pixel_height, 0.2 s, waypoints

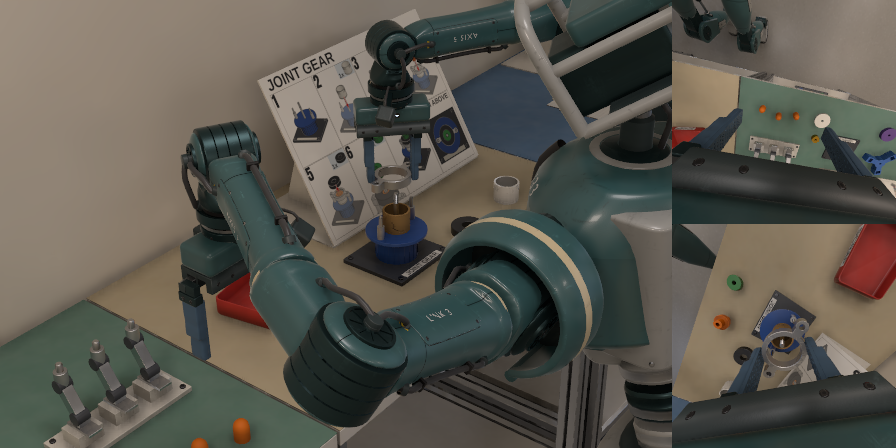R 57 801 1545, 0 100 0, -100 0 -9, 57. L -135 712 1027, 0 100 0, -65 0 -76, 110. Base. Camera 964, -2 50 87, 100 4 0

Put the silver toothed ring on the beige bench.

R384185157500500500490 L239321252 B500500500
